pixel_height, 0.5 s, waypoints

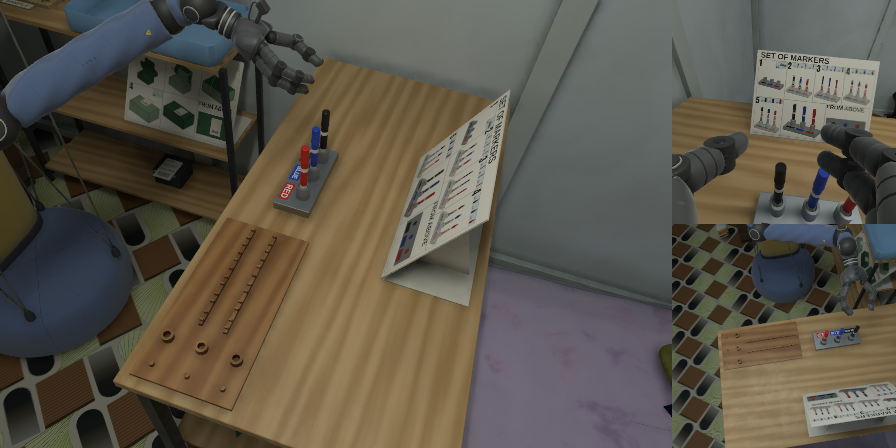R -9 616 971, 90 37 -23, -24 -1 -97, 72, tips 0 -48 176, 15 46 178, -15 46 178. Base. Camera 886, 6 76 65, 100 -8 0

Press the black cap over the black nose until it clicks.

done
